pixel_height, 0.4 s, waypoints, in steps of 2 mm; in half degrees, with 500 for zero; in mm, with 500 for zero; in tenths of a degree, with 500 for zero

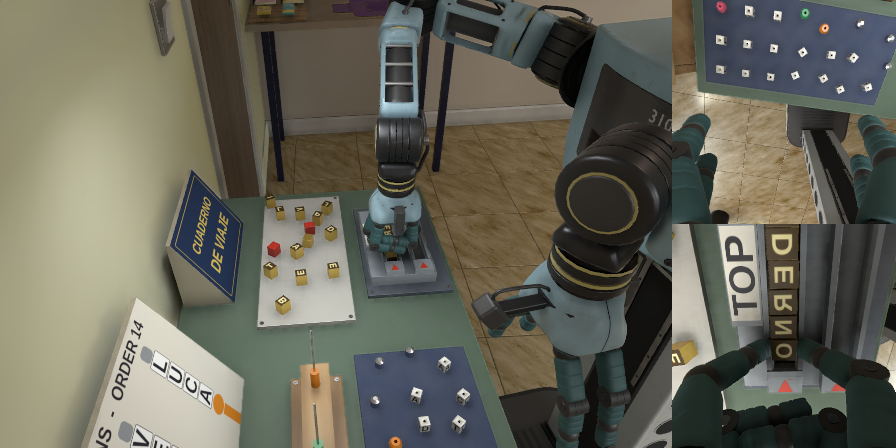R 85 582 661, 0 100 0, 100 0 7, 15, tips 19 -15 132, 19 16 131, -19 -19 81, -19 12 105. L 191 413 285, 0 100 0, -21 0 98, 112, tips 19 66 131, 19 -66 131, -19 -66 131, -19 66 131. Base. Camera 1504, -2 62 79, 100 3 0

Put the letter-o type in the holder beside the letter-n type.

R391251461500500500514t500489499i500507500m500498504r500508490 L545374546 B500500500
